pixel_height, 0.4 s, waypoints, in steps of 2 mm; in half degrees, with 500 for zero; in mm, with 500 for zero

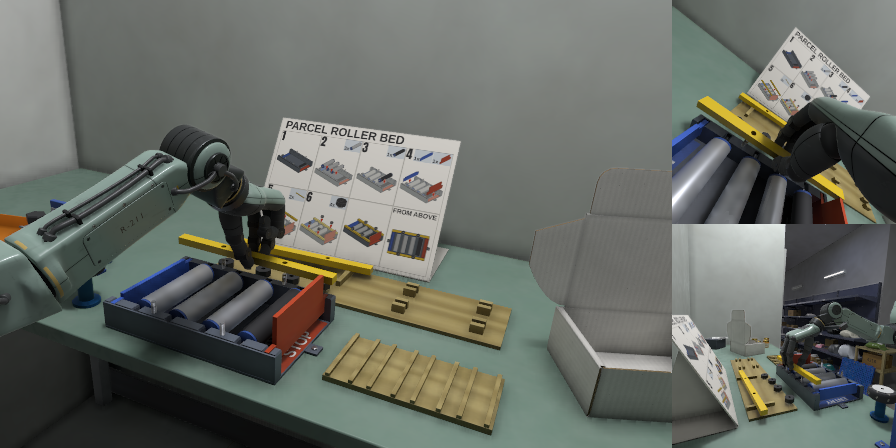R -118 373 827, 8 98 18, 40 -20 89, 13, tips 20 39 149, 30 72 150, 8 72 150, -14 52 68. Camera 1283, 2 35 93, 100 -6 0

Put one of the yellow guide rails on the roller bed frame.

R252255452495500501487t501513497i499495498m499495498r500500500
